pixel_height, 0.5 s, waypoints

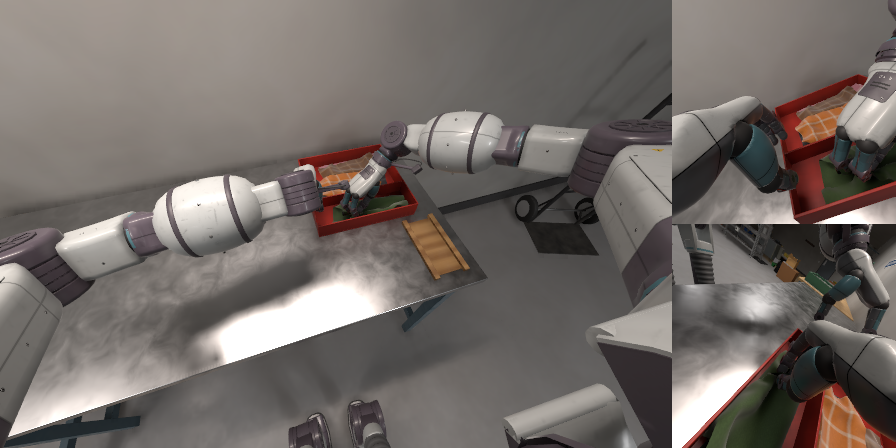R 74 629 509, -9 99 -7, -85 -12 -52, 0, tips 23 53 150, 29 71 153, 6 70 152. L -63 557 501, 15 96 22, 33 16 -93, 60, tips 21 -18 153, 30 -98 155, 6 -98 155. Base. Head -14 54. Camera 673, 0 81 58, 100 0 0

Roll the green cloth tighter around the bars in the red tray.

R356209044501500499500t502522491i499481492m501491498 L315196116500500500501t500500500i500500500m500500500 B500500500 E501500
